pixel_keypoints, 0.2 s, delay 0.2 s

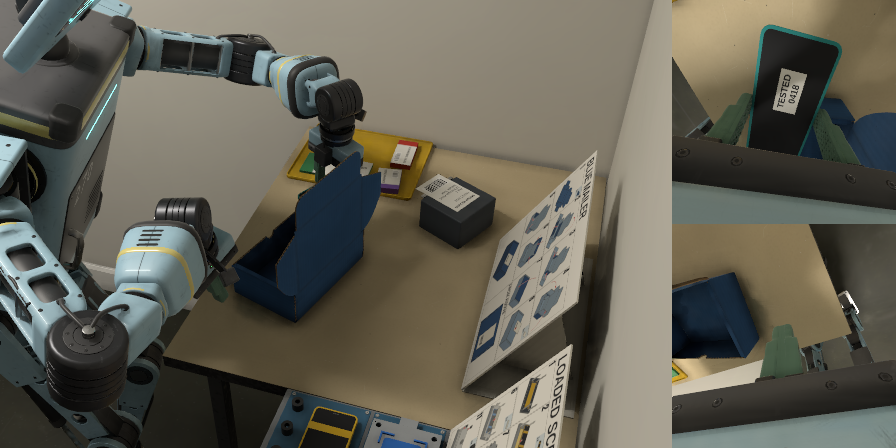R -201 120 1413, 16 61 78, -55 71 -44, 0. L -6 -79 1682, -5 74 67, 69 51 -51, 69. Base. Camera 1131, 0 -77 -64

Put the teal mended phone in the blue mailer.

R364542500 L472417450486502456455477448 B500500500
